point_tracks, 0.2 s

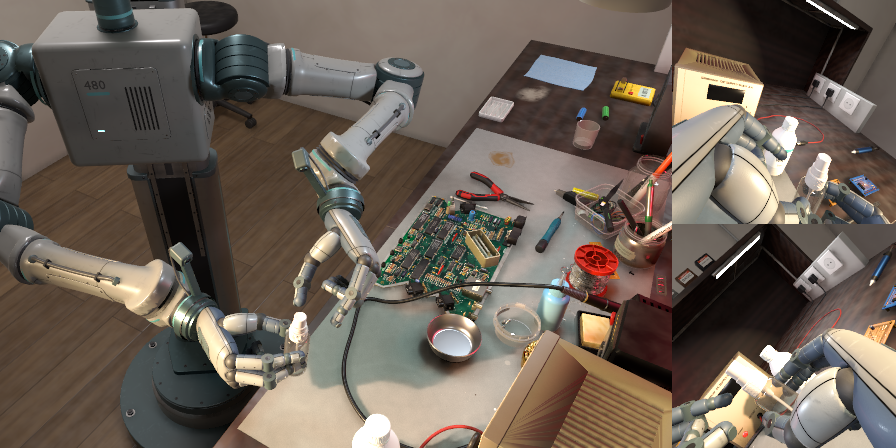R -51 155 717, 100 0 3, 3 66 -75, 24, tips 15 28 122, 23 67 122, 7 66 122, -8 29 65, -17 31 56. L -20 104 717, -51 84 -21, -78 -34 53, 24, tips 15 -18 122, 15 -77 123, 6 -36 87, -8 -31 78, -18 -32 70. Camera 694, 0 -76 -65
0: (197.7, 347.2, 0.713)
1: (294.6, 332.4, 0.733)
2: (293.6, 361.1, 0.701)
3: (0.015, 0.028, 0.122)
4: (0.023, 0.067, 0.122)
5: (0.007, 0.066, 0.122)
6: (-0.008, 0.029, 0.065)
7: (-0.017, 0.031, 0.056)
10: (366.9, 225.7, 0.742)
11: (306.2, 298.5, 0.729)
12: (332.9, 313.1, 0.706)
13: (0.015, -0.018, 0.122)
14: (0.015, -0.077, 0.123)
15: (0.006, -0.036, 0.087)
16: (-0.008, -0.031, 0.078)
17: (-0.018, -0.032, 0.070)

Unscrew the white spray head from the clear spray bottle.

0: (196.5, 349.1, 0.711)
1: (293.4, 337.6, 0.727)
2: (293.2, 356.4, 0.706)
3: (0.019, 0.058, 0.110)
4: (0.022, 0.053, 0.118)
5: (0.005, 0.051, 0.116)
6: (-0.008, 0.029, 0.063)
7: (-0.017, 0.031, 0.058)
10: (371.8, 222.3, 0.737)
11: (310.1, 294.6, 0.733)
12: (335.0, 310.0, 0.708)
13: (0.015, -0.017, 0.121)
17: (-0.018, -0.033, 0.070)
